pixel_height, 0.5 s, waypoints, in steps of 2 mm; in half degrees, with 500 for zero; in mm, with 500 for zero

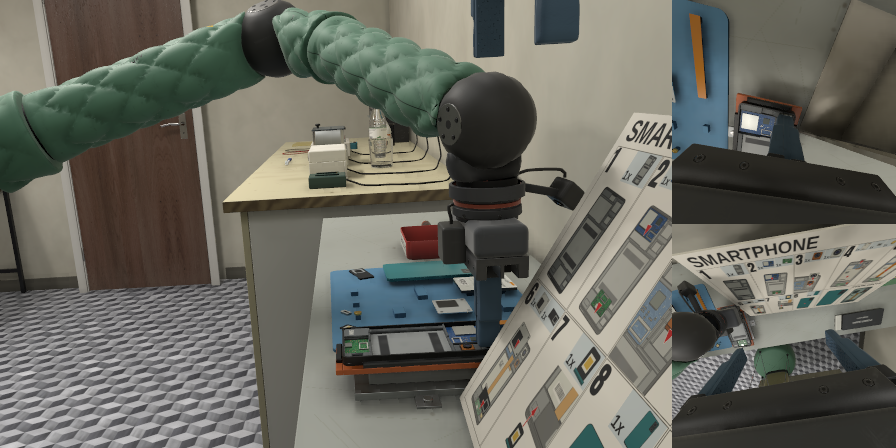R 113 -30 382, 0 100 0, 4 0 -100, 110. L 136 242 555, 0 100 0, 0 0 -100, 0. Camera 1147, -1 22 98, 100 6 0

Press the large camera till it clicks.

R518032588 L486323457499501501501
